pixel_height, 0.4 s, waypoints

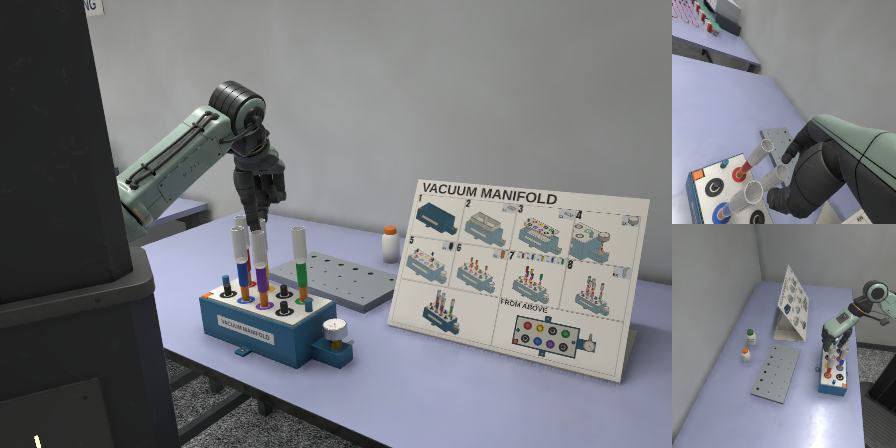R -167 314 1033, 0 100 5, 10 -5 99, 26, tips 19 25 149, 19 88 150, 8 52 89, -14 48 80. Base. Camera 545, -2 31 95, 100 6 0

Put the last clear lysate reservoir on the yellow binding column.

R248193288500500500501t500499500i500500500m500500500r500500499 B500500500
